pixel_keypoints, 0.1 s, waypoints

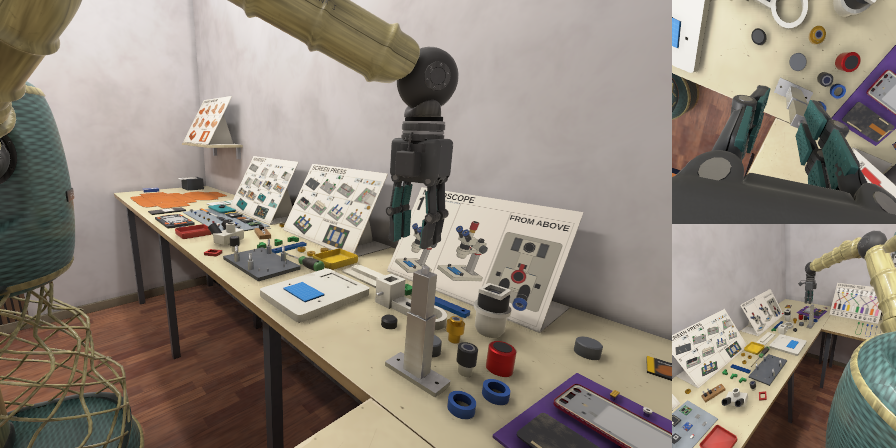R 129 12 576, -2 97 26, 75 18 -63, 44. Base. Camera 393, 2 -97 -25

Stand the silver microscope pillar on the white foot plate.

R596417434573527443607542429 B500500500
